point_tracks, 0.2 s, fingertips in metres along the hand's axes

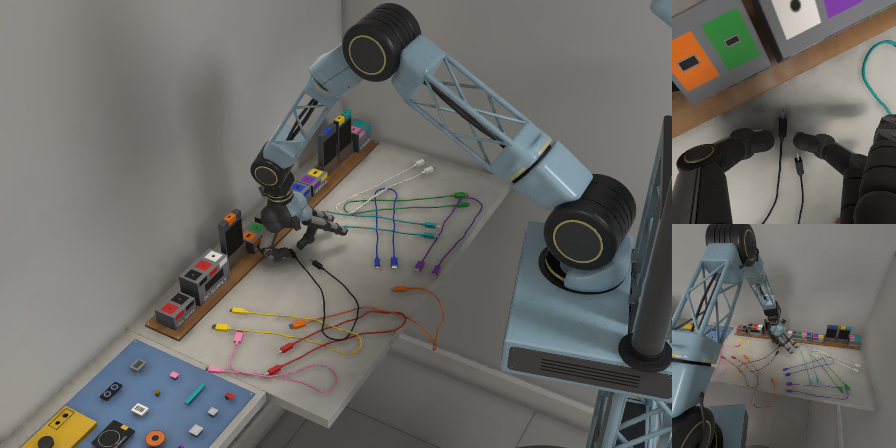R -103 65 2291, 13 71 69, 85 -44 30, 22, tips 0 -24 158, 30 123 159, 0 22 160, -30 125 157. Base. Camera 2290, -2 -79 -61
0: (284.2, 214.0, 2.209)
1: (285.0, 253.7, 2.285)
2: (299.9, 245.8, 2.298)
3 thumb: (0.000, -0.024, 0.158)
4 index: (0.030, 0.123, 0.159)
5 middle: (0.000, 0.022, 0.160)
6 ring: (-0.030, 0.125, 0.157)
base: (0.000, 0.000, 0.000)

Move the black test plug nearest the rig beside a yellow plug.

0: (285.0, 217.0, 2.214)
1: (285.3, 256.5, 2.290)
2: (300.3, 248.7, 2.303)
4 index: (0.030, 0.125, 0.157)
5 middle: (0.000, 0.021, 0.160)
